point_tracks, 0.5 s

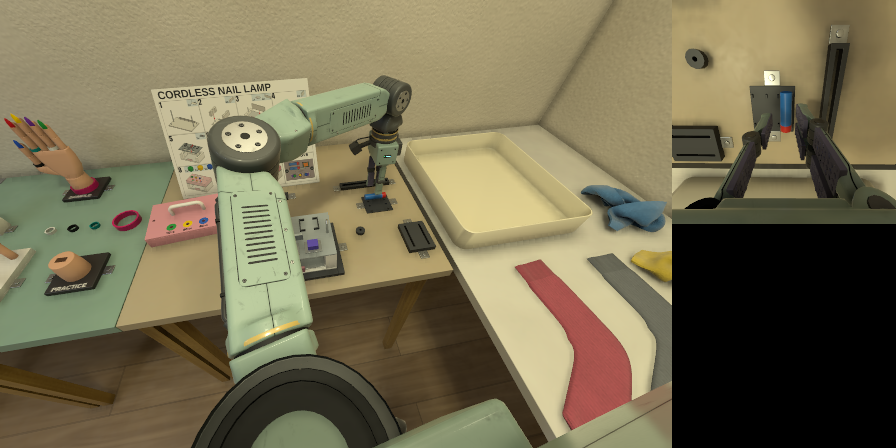R 117 -115 748, 0 67 74, -18 -73 66, 30. Base. Camera 546, 0 -66 -75
0: (381.3, 146.2, 0.659)
1: (378.1, 188.8, 0.732)
2: (373.3, 177.9, 0.764)
base: (0.000, 0.000, 0.000)

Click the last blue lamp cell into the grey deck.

0: (381.5, 148.6, 0.667)
1: (378.5, 190.3, 0.741)
2: (373.6, 179.4, 0.773)
